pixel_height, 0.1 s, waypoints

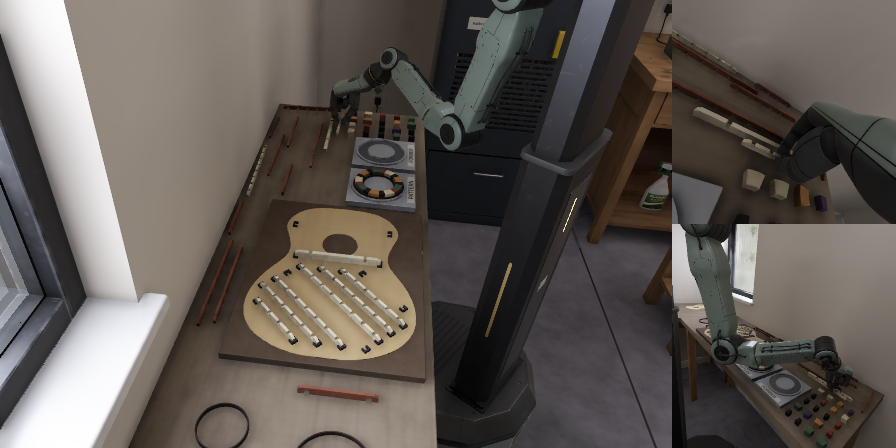R 59 826 1624, -12 99 2, -95 -12 28, 0, tips 20 46 148, 22 67 149, 8 54 77, -14 51 68. Base. Camera 865, 3 61 79, 100 -5 0

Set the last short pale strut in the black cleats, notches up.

R341115063500499501501t501505499i501496499m500500500r500500500 B500500500
